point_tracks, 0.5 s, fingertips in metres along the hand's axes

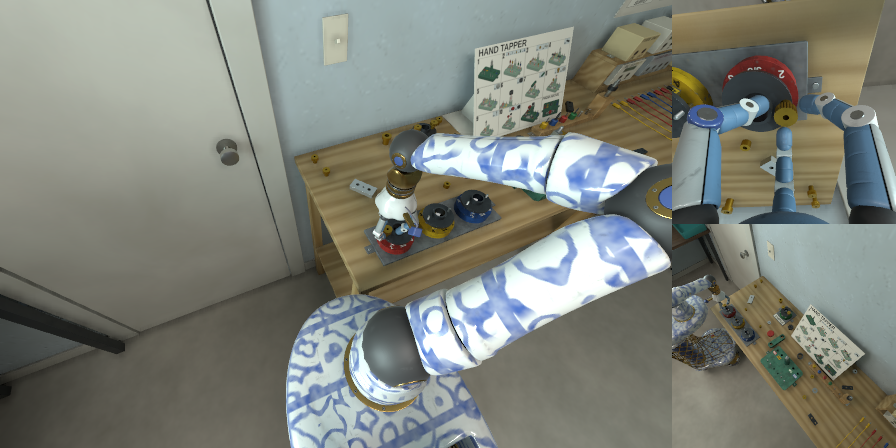R 134 11 717, 0 56 83, -98 -18 12, 36, tips 0 -26 146, 23 13 146, -22 13 147. Base. Head -22 55. Camera 676, 0 -57 -82
0: (396.3, 196.9, 0.618)
1: (398.9, 229.2, 0.714)
2: (377.0, 225.3, 0.720)
3 thumb: (0.000, -0.026, 0.146)
4 index: (0.023, 0.013, 0.146)
5 middle: (-0.022, 0.013, 0.147)
base: (0.000, 0.000, 0.000)
head: (-0.382, 0.959)

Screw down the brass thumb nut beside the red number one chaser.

0: (395.5, 197.1, 0.620)
1: (397.0, 223.7, 0.725)
2: (377.6, 230.7, 0.714)
3 thumb: (0.000, -0.025, 0.146)
